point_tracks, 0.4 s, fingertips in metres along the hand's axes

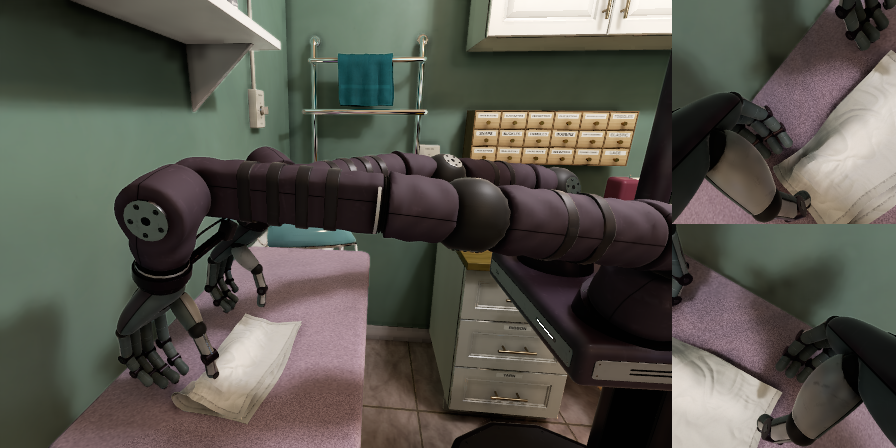R -172 146 672, 21 97 15, -95 17 26, 54, tips 15 8 140, 21 76 141, 4 77 141, -13 77 136, -27 80 120. L -199 202 502, 33 92 20, 85 -20 -49, 54, tips 15 -7 139, 21 -76 141, 4 -76 141, -13 -77 136, -28 -80 121. Camera 1264, 1 -96 -29
0: (226.3, 239.7, 0.653)
1: (260.6, 298.9, 0.662)
2: (225.7, 303.3, 0.681)
3 thumb: (0.015, 0.008, 0.140)
4 index: (0.021, 0.076, 0.141)
5 middle: (0.004, 0.077, 0.141)
6 ring: (-0.013, 0.077, 0.136)
7 little: (-0.027, 0.080, 0.120)
10: (156.0, 291.8, 0.479)
11: (210.9, 367.5, 0.484)
12: (176.5, 367.6, 0.521)
13 thumb: (0.015, -0.007, 0.139)
14 index: (0.021, -0.076, 0.141)
15 middle: (0.004, -0.076, 0.141)
16 ring: (-0.013, -0.077, 0.136)
17 little: (-0.028, -0.080, 0.121)

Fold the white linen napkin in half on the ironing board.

0: (228.0, 215.5, 0.643)
1: (261.4, 276.7, 0.653)
2: (225.7, 280.8, 0.672)
3 thumb: (0.015, 0.007, 0.140)
10: (150.0, 261.2, 0.456)
11: (206.5, 341.4, 0.466)
12: (168.6, 342.4, 0.499)
14 index: (0.021, -0.077, 0.141)
15 middle: (0.004, -0.076, 0.140)
17 little: (-0.028, -0.079, 0.121)
